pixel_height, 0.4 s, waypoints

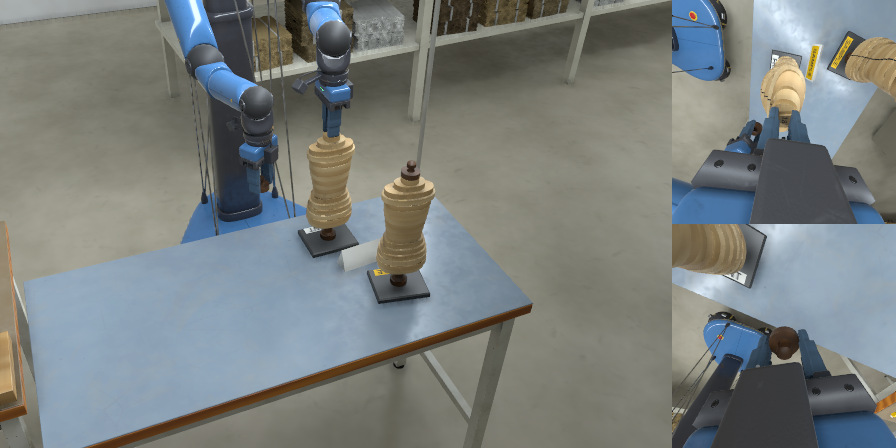R -159 980 1413, 0 100 0, -50 0 -87, 41. L 12 824 1419, 0 100 0, 40 0 -91, 17. Base. Camera 1166, 2 62 79, 100 -3 0

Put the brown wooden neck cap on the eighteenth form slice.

R260182186500499500491 L330129339500500500515 B499500500
